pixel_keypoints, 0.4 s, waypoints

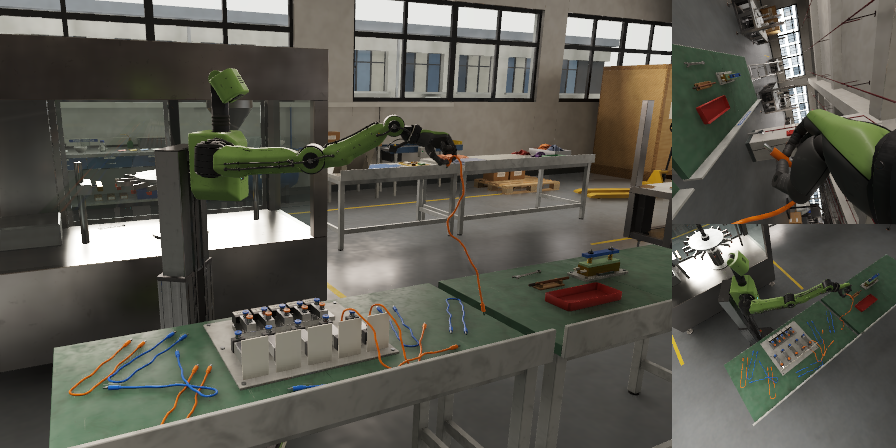R 373 -197 1723, 55 78 -30, 80 -39 46, 1, tips 20 35 106, 19 55 107, 6 46 62, -10 44 55. Base. Camera 1629, 1 -97 -24

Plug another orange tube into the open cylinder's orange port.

R595398512615442521618440517t498511495i503488491m500500499r500500500 B500500500
